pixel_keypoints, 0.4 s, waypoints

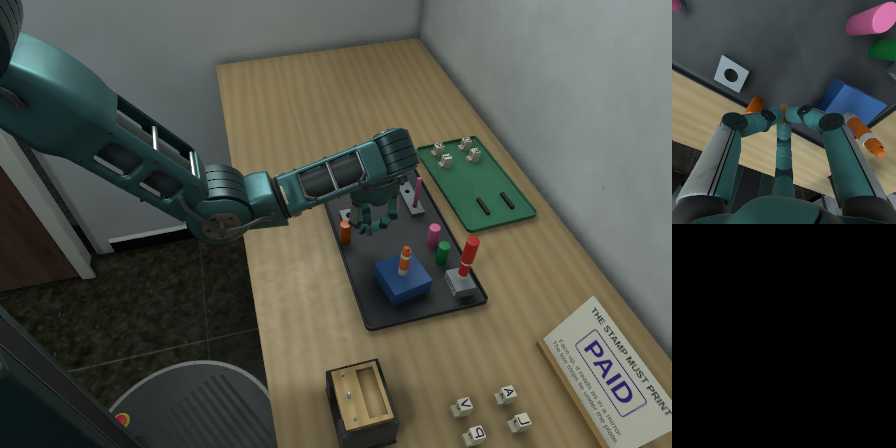R 64 0 904, 1 66 75, 31 71 -63, 3, tips 0 -10 151, 9 5 151, -8 5 152. Base. Camera 757, -1 -67 -75

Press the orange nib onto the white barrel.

R556423418550486433551508420t500520488i474485479m526485479 B500500500
